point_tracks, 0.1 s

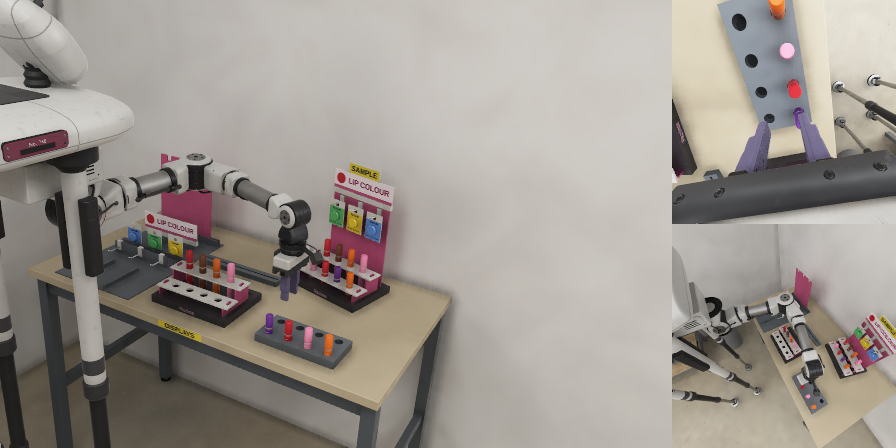R -124 180 1621, -9 92 39, -44 31 -84, 36. Base. Camera 948, 8 -92 -39
0: (291.1, 250.5, 1.574)
1: (293.5, 287.2, 1.644)
2: (282.7, 295.7, 1.598)
base: (0.000, 0.000, 0.000)

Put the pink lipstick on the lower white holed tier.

0: (306.1, 264.7, 1.547)
1: (308.1, 301.4, 1.617)
2: (297.7, 310.6, 1.570)
